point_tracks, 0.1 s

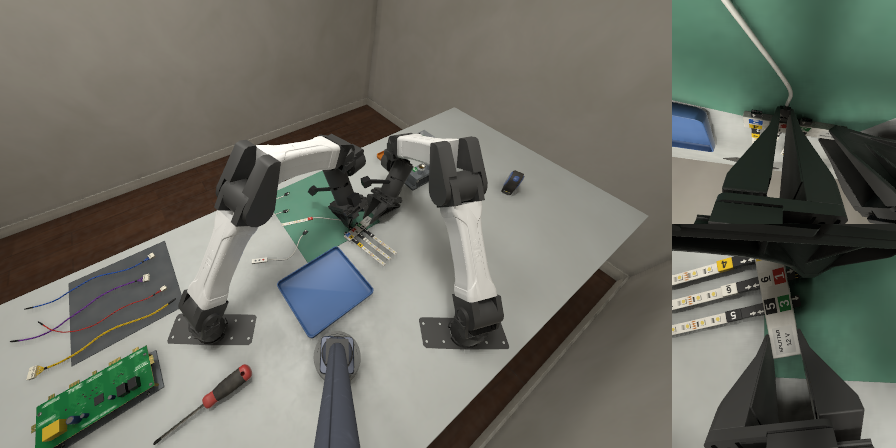R 102 -18 779, -39 83 40, -69 -55 48, 25. L 33 -4 769, 35 79 50, 72 -57 40, 9. Camera 634, 0 -59 -81
0: (385.6, 183.0, 0.731)
1: (373.1, 221.3, 0.769)
2: (362.3, 213.5, 0.790)
10: (331.8, 188.1, 0.709)
11: (348.9, 219.1, 0.775)
12: (342.3, 224.3, 0.763)

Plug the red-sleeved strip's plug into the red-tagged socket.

0: (385.5, 183.0, 0.731)
1: (371.6, 220.4, 0.771)
2: (363.3, 214.3, 0.788)
10: (331.9, 188.3, 0.709)
11: (348.2, 220.1, 0.772)
12: (343.6, 223.8, 0.764)
